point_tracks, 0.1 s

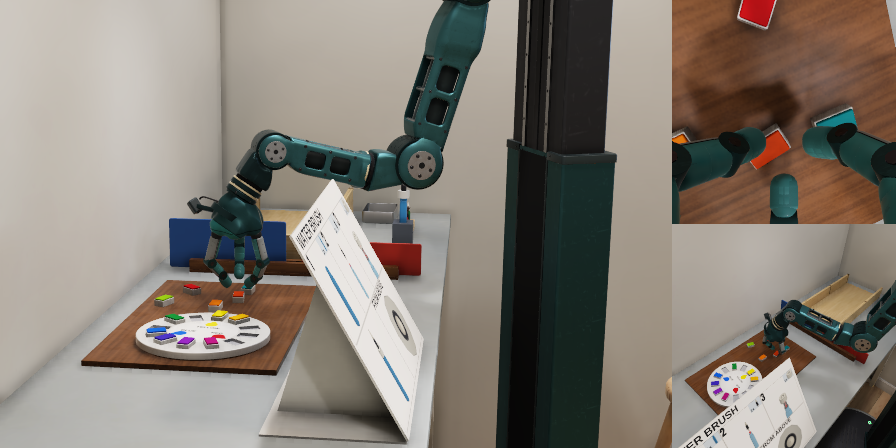R -176 95 2018, -1 91 41, 86 -20 47, 28, tips 0 -22 152, 19 11 153, -19 11 152. Camera 567, 1 -98 -21
0: (235.8, 214.7, 1.969)
1: (225.4, 278.7, 2.006)
2: (249.2, 272.9, 2.029)
3: (0.000, -0.022, 0.152)
4: (0.019, 0.011, 0.153)
5: (-0.019, 0.011, 0.152)

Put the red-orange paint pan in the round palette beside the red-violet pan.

0: (235.9, 215.3, 1.969)
1: (225.3, 279.3, 2.007)
2: (249.2, 273.4, 2.029)
4: (0.020, 0.011, 0.153)
5: (-0.020, 0.011, 0.153)
